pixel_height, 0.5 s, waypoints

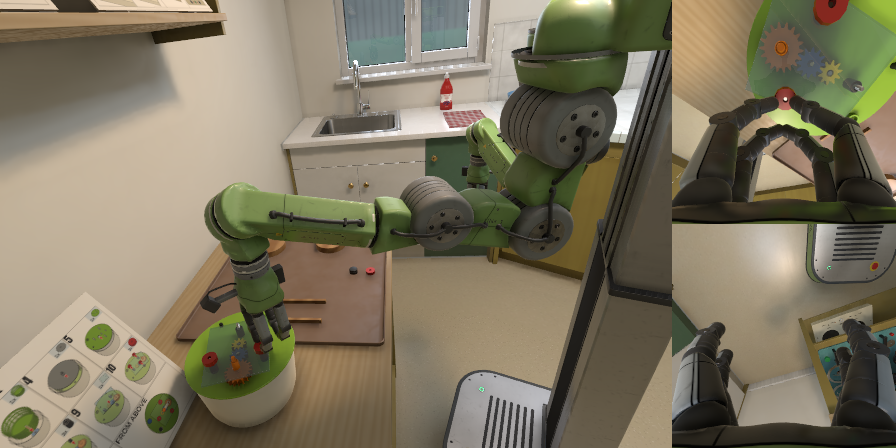R 424 612 1130, 0 100 0, -46 0 -89, 126, tips 18 -74 147, 18 74 147, -18 74 147, -18 -74 147. L -178 481 466, -2 100 -1, -56 0 83, 11, tips 20 13 145, 18 -14 145, -18 -6 145, -18 3 145. Base. Camera 647, -6 49 87, 99 12 0

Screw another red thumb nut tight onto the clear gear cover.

R475203035i500500500m500500500r500500500 L271338157501515498489t498475486i500538476m500539471r500462470 B500500500
